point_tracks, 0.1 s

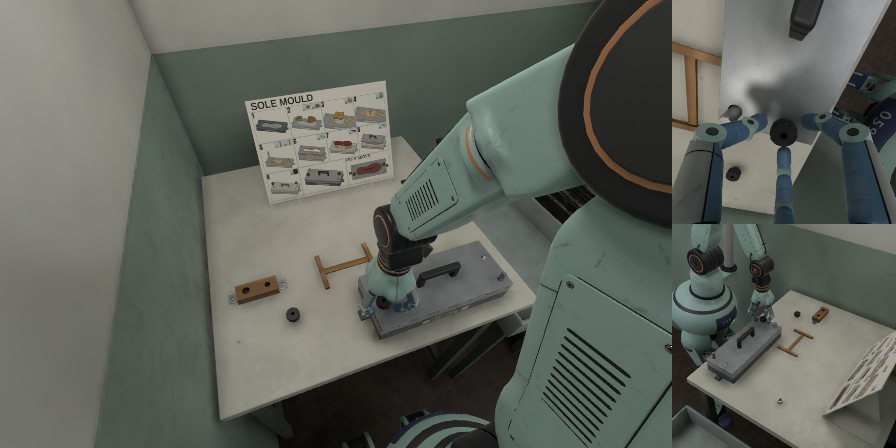R 101 163 635, 0 64 77, 10 76 -64, 44, tips 0 -30 146, 26 16 146, -26 15 146. Base. Head -19 50. Camera 1526, 0 -65 -76
0: (390.6, 270.5, 0.543)
1: (379.4, 286.3, 0.656)
2: (385.6, 314.5, 0.614)
3: (0.000, -0.030, 0.146)
4: (0.026, 0.016, 0.146)
5: (-0.026, 0.015, 0.146)
base: (0.000, 0.000, 0.000)
head: (-0.325, 0.869)

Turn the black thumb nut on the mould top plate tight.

0: (390.6, 270.4, 0.543)
1: (379.2, 286.2, 0.656)
2: (385.9, 314.7, 0.614)
4: (0.027, 0.016, 0.146)
